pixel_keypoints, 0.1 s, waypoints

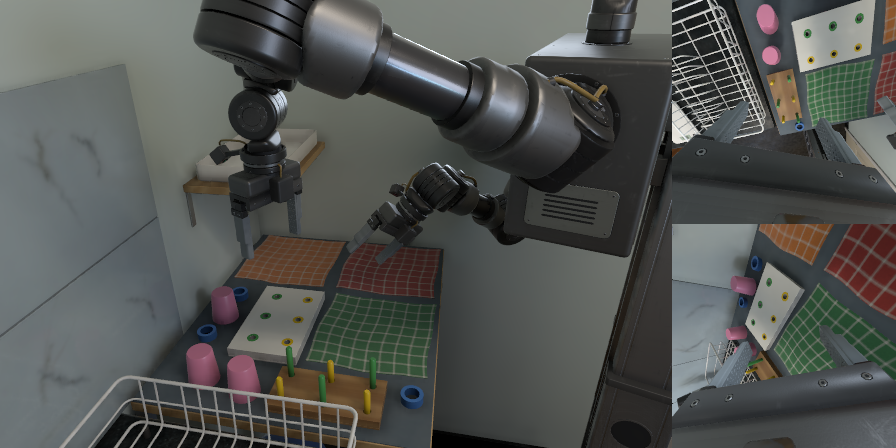R 69 63 1066, -66 68 33, 65 28 71, 95. L -104 23 790, 3 90 44, 65 -35 68, 95. Base. Camera 1531, -3 -90 -44

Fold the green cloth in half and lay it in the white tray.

R568492513516539528550557511 L451448535481531522430563545 B500500500
